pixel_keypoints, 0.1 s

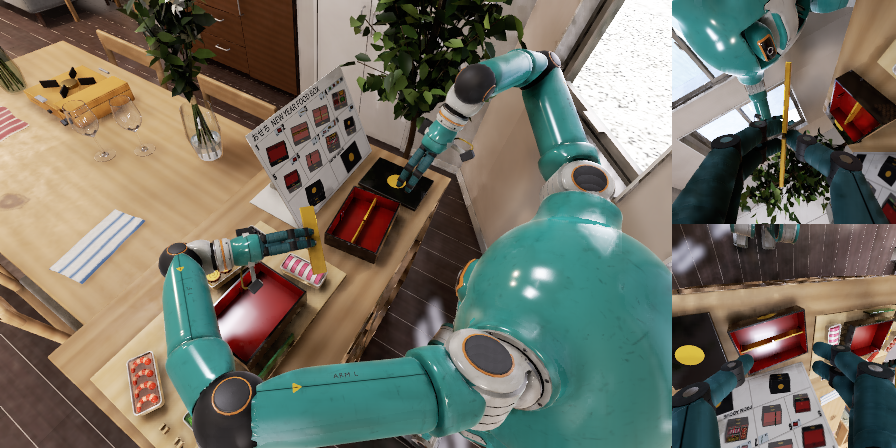R 177 -107 788, -38 68 62, -50 42 -76, 65, tips 0 -42 146, 12 39 147, -12 39 147. L -60 30 677, 93 -17 33, -31 15 94, 0, tips 0 9 144, 12 -8 146, -12 -8 146. Base. Camera 777, 4 -61 -79

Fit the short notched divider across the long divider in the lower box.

R597376483569434473560447475t500505500i500495500m500495500 L412546515469510482469510481t500489495i500509497m500509497 B500500500
